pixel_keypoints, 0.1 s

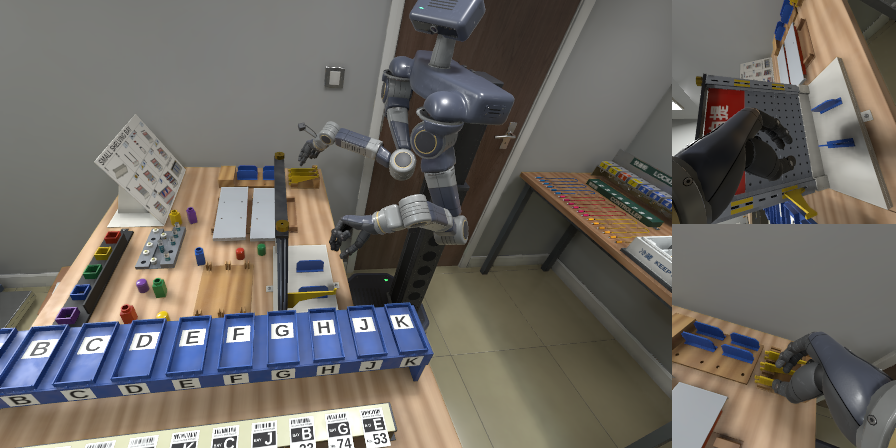R -149 -274 1421, -51 70 50, -8 -62 78, 17, tips 15 31 125, 24 63 125, 6 62 125, -10 40 66, -21 39 59. L 11 72 897, -59 79 18, 58 57 -58, 18, tips 15 -30 124, 24 -63 126, 6 -63 125, -9 -40 65, -21 -39 60. Base. Camera 1610, 10 -79 -61

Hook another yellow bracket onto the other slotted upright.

R477371520465407519465401518t500500500i500500500m500500500r500500500l500500500 L529486500506542503500532498t500500500i500500500m499500500r500500500l500501500 B500500500
